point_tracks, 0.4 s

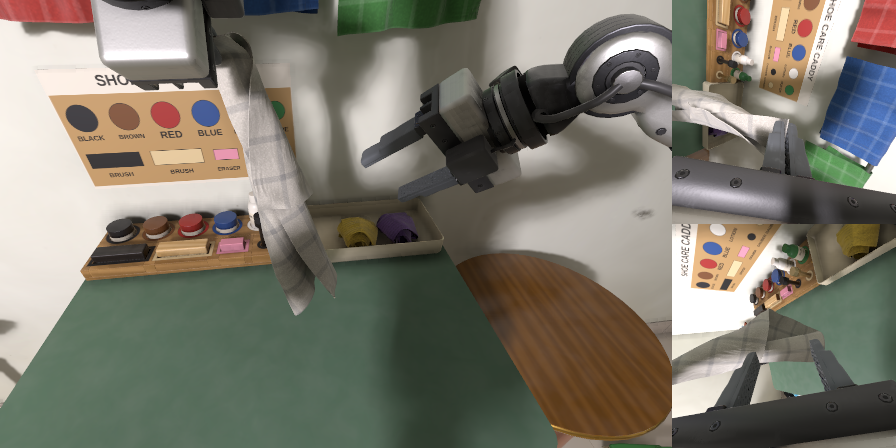R 64 -58 380, -70 29 65, 69 52 51, 60. L -111 -150 274, -11 -12 99, -6 -99 -13, 2. Base. Head -10 37. Camera 1265, 0 -80 -60
0: (494.8, 122.9, 0.302)
1: (368.5, 151.9, 0.359)
2: (409.4, 192.9, 0.400)
10: (130.8, -59.7, 0.156)
11: (202.5, 31.0, 0.273)
12: (205.6, 58.6, 0.275)
base: (0.000, 0.000, 0.000)
head: (-0.174, 0.646)

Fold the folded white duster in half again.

0: (504.5, 118.0, 0.297)
1: (374.6, 148.5, 0.354)
2: (415.4, 190.2, 0.394)
10: (130.8, -59.6, 0.156)
11: (202.5, 30.3, 0.272)
12: (205.6, 59.2, 0.275)
